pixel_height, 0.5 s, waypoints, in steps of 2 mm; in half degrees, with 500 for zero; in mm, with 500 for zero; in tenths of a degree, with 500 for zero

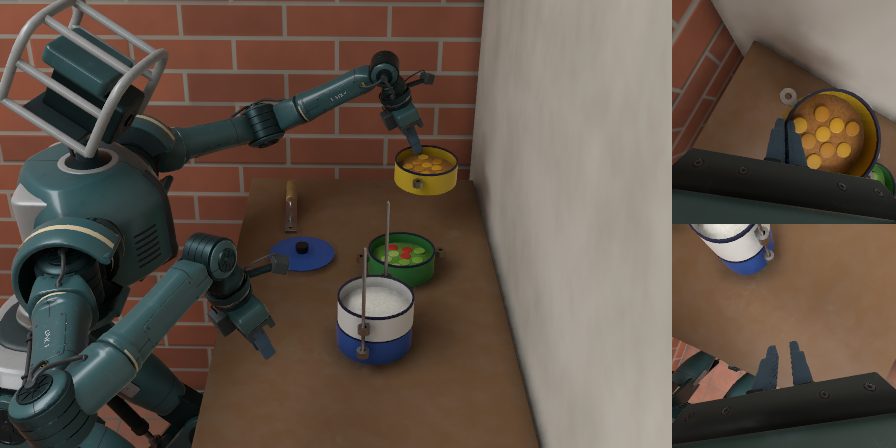R -115 855 1109, 31 93 21, 56 0 -83, 18. L 180 831 1797, 37 92 12, 27 2 -96, 2. Base. Camera 1775, 0 50 87, 100 0 0

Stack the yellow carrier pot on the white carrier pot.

R262345460 L402128529499499499499 B500500500
